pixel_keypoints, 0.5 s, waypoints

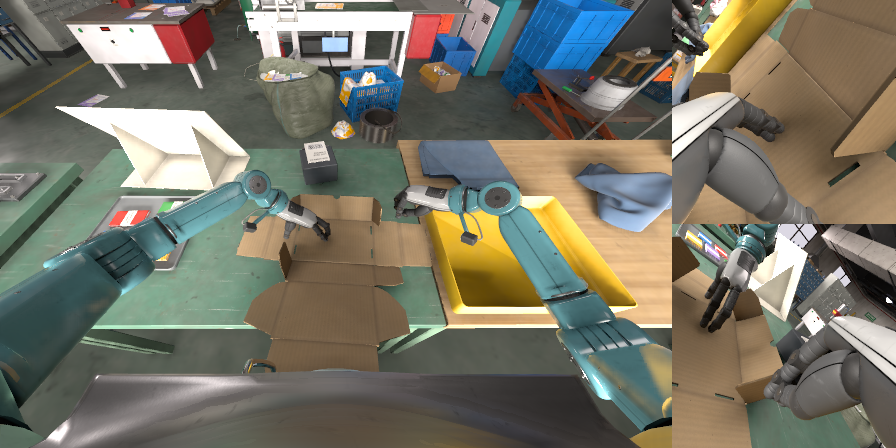R 171 -28 602, -32 38 87, -79 -61 -2, 0, tips 13 49 121, 21 45 123, 4 49 124. L -89 36 665, 1 57 82, -100 -2 2, 96, tips 15 12 123, 21 -105 124, 4 -106 126. Base. Head 0 54. Camera 1379, 0 -58 -81

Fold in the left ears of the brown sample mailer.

R604498408577538426555515414t502464503i501532502m500530501 L466485520450519511488522519t500500500i500499500m496497501 B500500500 E499500
